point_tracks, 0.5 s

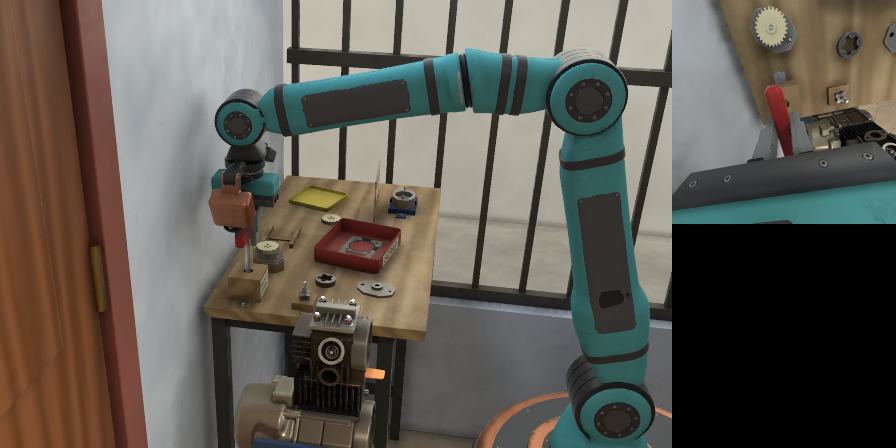R -161 24 1348, -3 91 42, 99 9 -14, 18. Base. Camera 712, 3 -91 -42
0: (244.3, 174.2, 1.298)
1: (235.8, 235.2, 1.351)
2: (255.9, 237.2, 1.346)
base: (0.000, 0.000, 0.000)

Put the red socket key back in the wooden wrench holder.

0: (244.6, 176.6, 1.300)
1: (230.8, 236.8, 1.354)
2: (261.5, 239.9, 1.346)
